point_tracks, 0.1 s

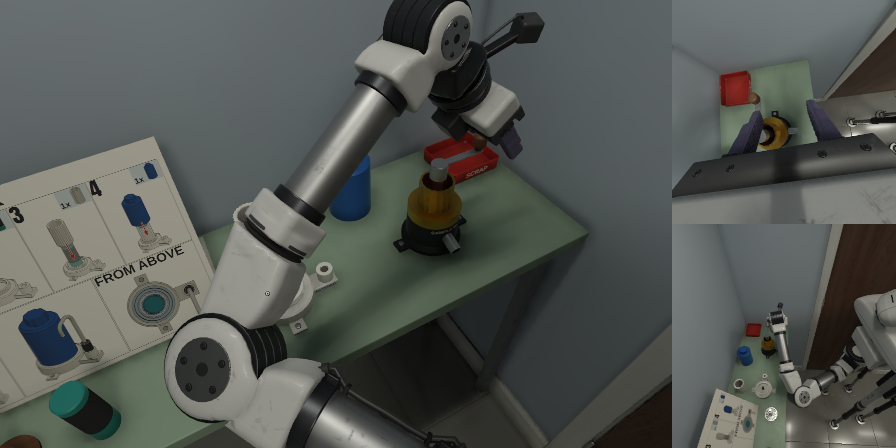R 212 -119 567, 57 28 78, 52 61 -60, 61. Camera 601, -7 -68 -73
0: (462.4, 88.0, 0.474)
1: (470.5, 120.8, 0.591)
2: (515.0, 149.9, 0.543)

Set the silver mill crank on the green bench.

0: (427.7, 78.3, 0.488)
1: (436.1, 109.5, 0.608)
2: (480.7, 132.1, 0.565)
